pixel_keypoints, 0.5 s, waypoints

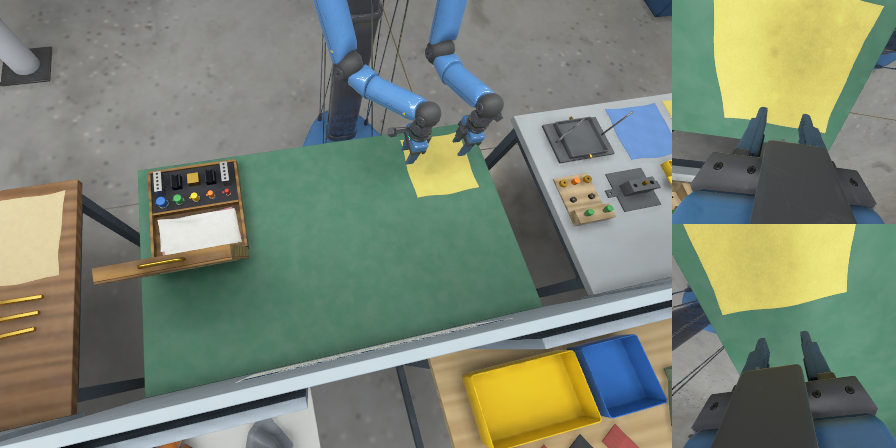R 256 -247 1237, -7 34 94, 20 93 -32, 47. L 450 -282 1266, -8 33 94, -20 -93 31, 47. Base. Camera 1166, 7 -34 -94

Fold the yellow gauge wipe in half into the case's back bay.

R579366499568383500573407500 L636353500619371500625395500 B499555500
